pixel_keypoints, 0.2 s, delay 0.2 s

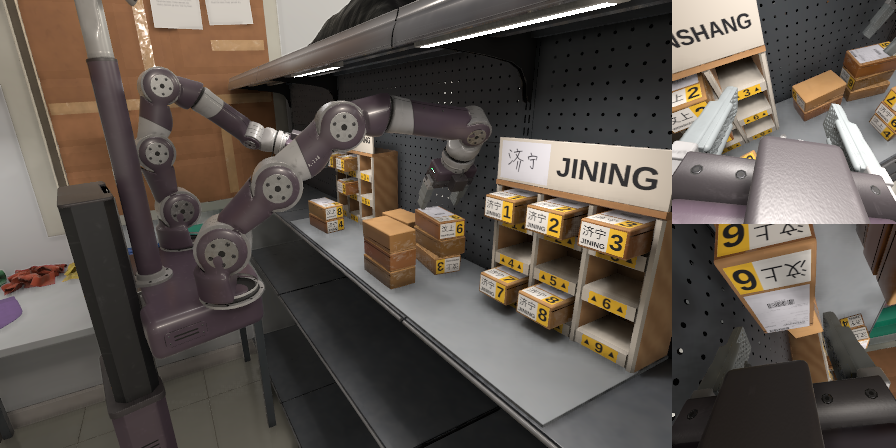R 255 -59 949, -9 62 78, -97 13 -21, 77. L -29 -205 1144, 97 24 8, -6 53 -84, 91. Base. Camera 423, -6 -95 -31

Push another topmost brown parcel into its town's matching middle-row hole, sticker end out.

R613424522617471521578479518 L451381500488407500491386500 B500500500
